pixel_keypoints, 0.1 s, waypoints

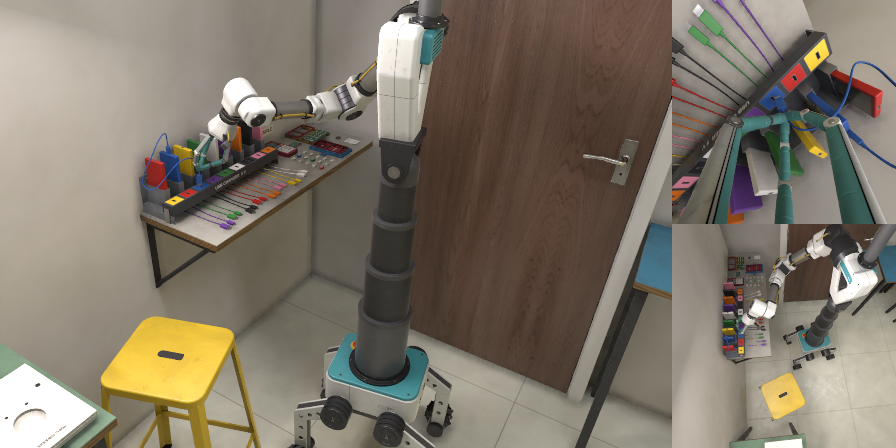R -414 -175 1769, -51 63 58, -83 -55 -13, 0, tips 0 -1 199, 5 4 201, -5 4 201. Base. Camera 1737, 4 -85 -52

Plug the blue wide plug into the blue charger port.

R381372500373422502358406499t500521490i471481483m531481483 B500500500
